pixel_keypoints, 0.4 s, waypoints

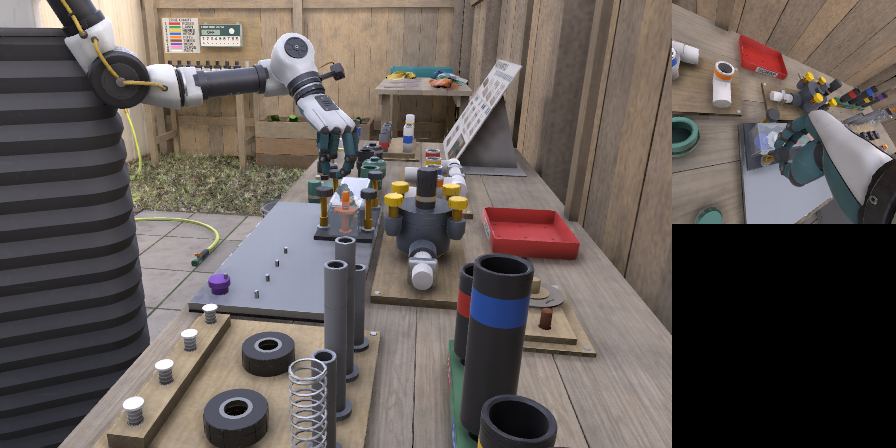R 2 -102 993, 0 95 32, 70 23 -68, 14, tips 4 32 122, 25 57 124, 6 64 125, -10 42 56, -22 42 51. Base. Camera 326, 0 -94 -33

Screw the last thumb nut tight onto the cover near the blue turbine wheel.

R500318500495414498504418502t500499500i500501500m500501500r500499500l501499501 B500500500
